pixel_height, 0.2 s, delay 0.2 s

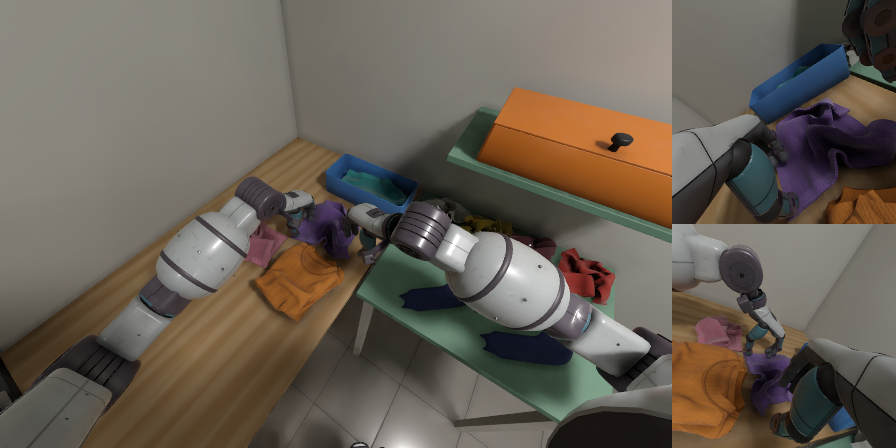R 54 572 400, -13 99 10, -41 -15 90, 44, tips 21 26 153, 30 90 155, 6 90 154. L -109 662 532, 0 100 3, -47 3 -88, 51, tips 21 -22 153, 30 -94 154, 6 -93 154. Base. Head -7 51. Camera 694, 0 78 63, 100 0 0

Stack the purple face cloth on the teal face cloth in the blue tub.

R355241122t500500500i500500500m500500500 L302224028500501499501t500500500i500500500m500499500 B500500500
